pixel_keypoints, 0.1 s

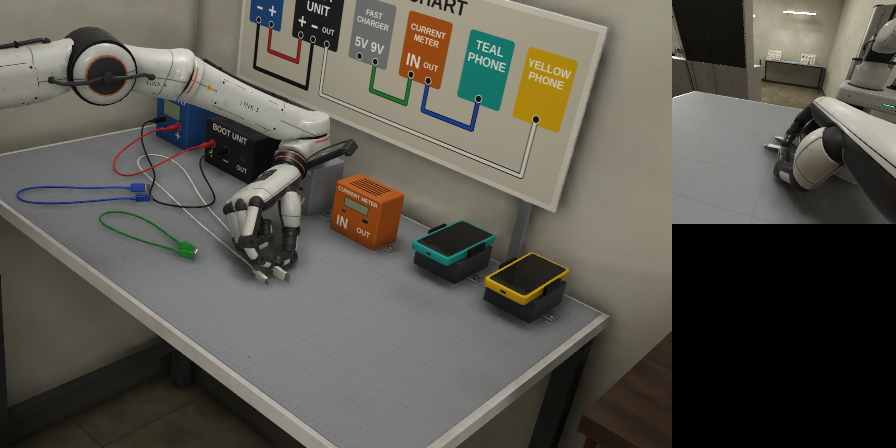R -105 78 1335, 9 99 -12, -66 -3 -75, 0, tips 25 57 153, 26 79 156, 9 64 89, -14 61 80, -31 60 72. Base. Camera 674, 14 -89 -44

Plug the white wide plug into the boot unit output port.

R432448495442555495433555495t500503499i501495498m500500499r500500500l500500500 B500500500
